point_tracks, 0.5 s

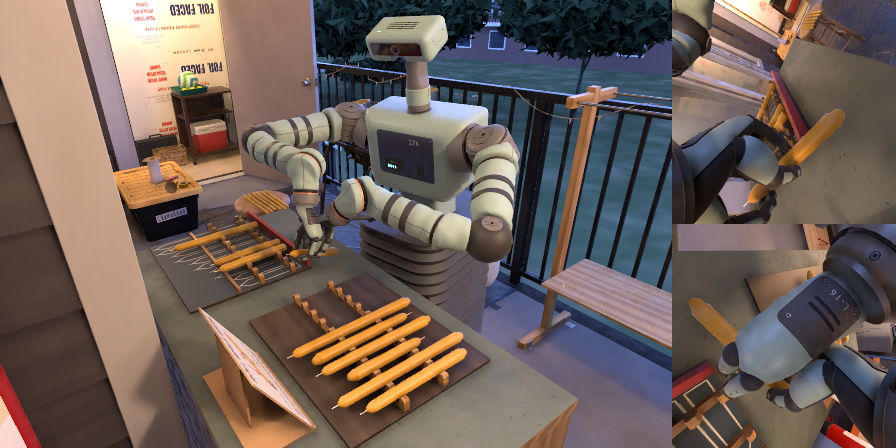R -86 68 1057, -47 77 43, 57 64 -52, 14, tips 13 26 104, 17 53 105, 4 52 105. L -52 67 1097, -25 94 24, 70 35 -63, 15, tips 12 -25 104, 17 -52 105, 4 -53 105. Base. Camera 1468, -4 -90 -44
0: (321.7, 212.0, 1.005)
1: (295.1, 246.7, 1.066)
2: (302.8, 256.3, 1.049)
3: (0.013, 0.026, 0.104)
4: (0.017, 0.053, 0.105)
5: (0.004, 0.052, 0.105)
10: (325.8, 203.9, 1.068)
11: (318.7, 252.8, 1.087)
12: (309.3, 247.3, 1.108)
13: (0.012, -0.025, 0.104)
14: (0.017, -0.052, 0.105)
15: (0.004, -0.053, 0.105)
base: (0.000, 0.000, 0.000)

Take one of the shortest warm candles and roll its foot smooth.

0: (321.7, 211.9, 1.007)
1: (296.7, 248.8, 1.063)
2: (301.2, 254.4, 1.053)
3: (0.015, 0.044, 0.097)
4: (0.017, 0.039, 0.100)
5: (0.003, 0.045, 0.103)
10: (326.4, 203.3, 1.070)
11: (319.7, 252.2, 1.088)
12: (309.9, 246.6, 1.111)
13: (0.012, -0.024, 0.104)
14: (0.017, -0.054, 0.105)
15: (0.004, -0.054, 0.105)
